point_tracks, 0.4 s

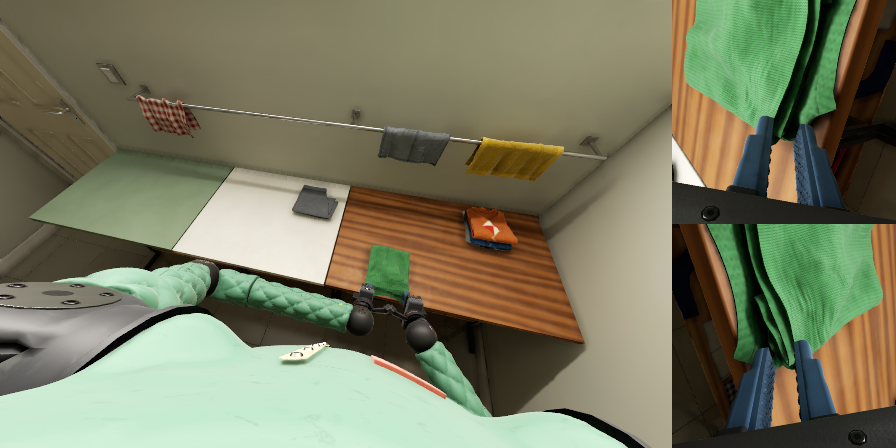R 266 281 860, 8 -24 97, 15 -96 -25, 17. L 129 255 880, 28 -20 94, -15 96 24, 17. Base. Camera 897, 0 -59 -81
0: (412.3, 316.2, 0.744)
1: (403.2, 300.3, 0.865)
2: (405.3, 291.9, 0.856)
10: (362.9, 304.4, 0.767)
11: (366.9, 292.1, 0.885)
12: (368.7, 283.7, 0.876)
base: (0.000, 0.000, 0.000)

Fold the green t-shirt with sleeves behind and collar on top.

0: (414.6, 313.7, 0.722)
1: (403.9, 302.4, 0.844)
2: (406.6, 290.6, 0.837)
10: (363.7, 302.1, 0.744)
11: (366.7, 294.5, 0.863)
12: (369.2, 282.3, 0.856)
